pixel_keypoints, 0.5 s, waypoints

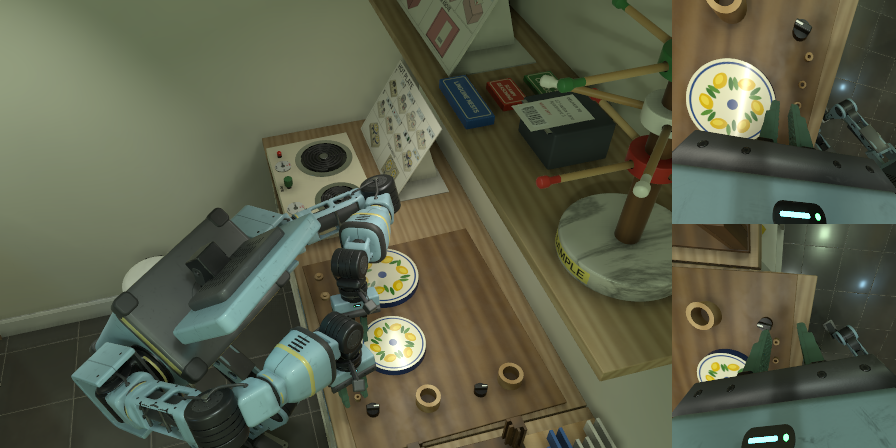R 42 389 1432, 15 80 59, -86 40 -33, 36. L 59 279 1568, 13 90 42, -97 20 -14, 14. Base. Camera 1420, -6 -71 -70

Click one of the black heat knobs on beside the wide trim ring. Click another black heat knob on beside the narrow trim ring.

R509703515528741517517763513 L553629481558695480571678490 B500500500
